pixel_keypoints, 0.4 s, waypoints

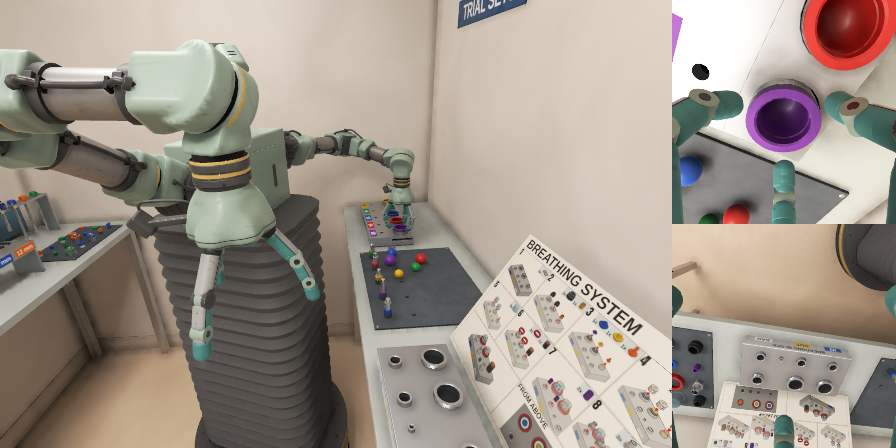R -110 94 425, 5 92 39, 31 -39 87, 142, tips 0 -82 147, 71 41 147, -71 41 147. L 242 1 1303, 5 92 39, 49 -36 79, 65, tips 0 40 146, 35 -20 146, -35 -20 146. Base. Camera 583, -5 -92 -39

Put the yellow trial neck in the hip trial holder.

R393476500 L564443492568484496558497489t500501500i500500501m499500500 B500500500
